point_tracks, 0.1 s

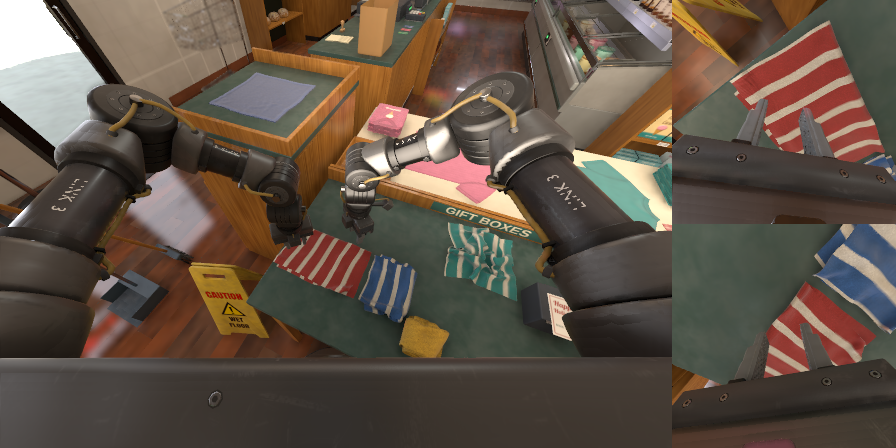R 66 33 728, 3 57 82, 39 75 -53, 41. L -127 59 709, -4 46 89, 95 -25 17, 41. Base. Head 0 54. Camera 1502, 0 -58 -81
0: (357.3, 210.3, 0.629)
1: (351.3, 226.0, 0.744)
2: (359.5, 240.4, 0.711)
10: (289.7, 224.5, 0.602)
11: (304.3, 239.2, 0.714)
12: (285.5, 244.3, 0.703)
base: (0.000, 0.000, 0.000)
head: (-0.001, 0.950)

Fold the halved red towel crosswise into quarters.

0: (353.1, 209.5, 0.634)
1: (346.6, 225.6, 0.748)
2: (357.0, 238.8, 0.718)
10: (289.7, 231.5, 0.594)
11: (305.7, 245.8, 0.704)
12: (286.3, 248.5, 0.699)
head: (-0.002, 0.949)
